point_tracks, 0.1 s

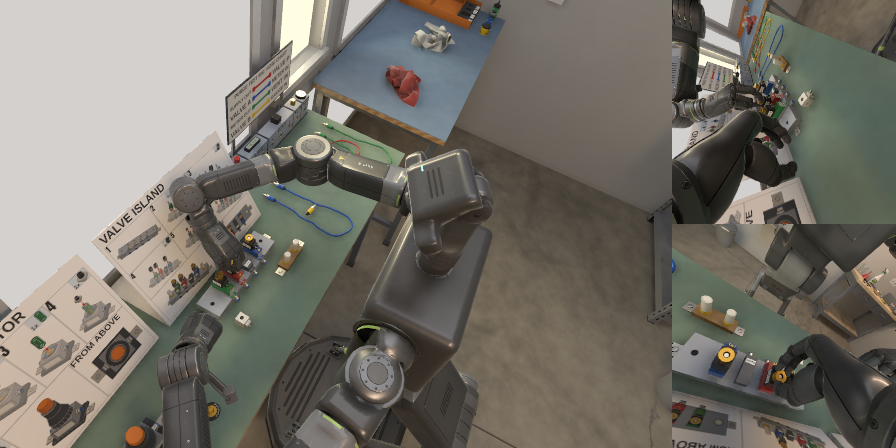R -274 94 1089, -17 57 80, 80 56 -22, 12, tips 14 33 124, 23 60 125, 6 60 125, -10 40 63, -21 39 57. L -311 262 947, -54 35 77, -42 67 -61, 29, tips 15 -25 125, 24 -69 125, 6 -69 125, -10 -40 66, -21 -39 59. Base. Camera 1065, 17 -58 -79
0: (226.7, 234.1, 0.992)
1: (223.5, 256.3, 1.092)
2: (232.8, 263.4, 1.085)
3: (0.014, 0.033, 0.124)
4: (0.023, 0.060, 0.125)
5: (0.006, 0.060, 0.125)
6: (-0.010, 0.040, 0.063)
7: (-0.021, 0.039, 0.057)
10: (212.3, 331.8, 0.856)
11: (188.4, 349.7, 0.933)
12: (202.0, 331.4, 0.962)
13: (0.015, -0.025, 0.125)
14: (0.024, -0.069, 0.125)
15: (0.006, -0.069, 0.125)
16: (-0.010, -0.040, 0.066)
17: (-0.021, -0.039, 0.059)
base: (0.000, 0.000, 0.000)

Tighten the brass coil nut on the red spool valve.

0: (226.9, 233.5, 0.993)
1: (227.3, 256.5, 1.094)
2: (229.8, 263.0, 1.084)
3: (0.017, 0.054, 0.117)
4: (0.022, 0.051, 0.122)
5: (0.006, 0.049, 0.121)
6: (-0.010, 0.040, 0.061)
7: (-0.020, 0.040, 0.055)
10: (212.5, 331.8, 0.855)
11: (188.4, 349.6, 0.932)
12: (202.1, 331.3, 0.962)
13: (0.015, -0.025, 0.124)
15: (0.006, -0.068, 0.125)
16: (-0.010, -0.040, 0.065)
